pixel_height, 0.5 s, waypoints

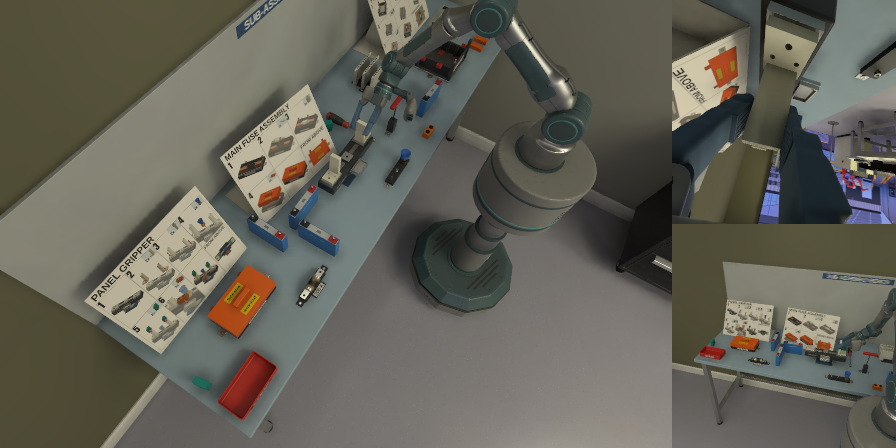R 168 1176 1010, -38 68 -63, 86 0 -52, 35. Base. Camera 1334, 5 88 47, 100 -6 0

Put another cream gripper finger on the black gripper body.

R363131158500500500518 B500500500
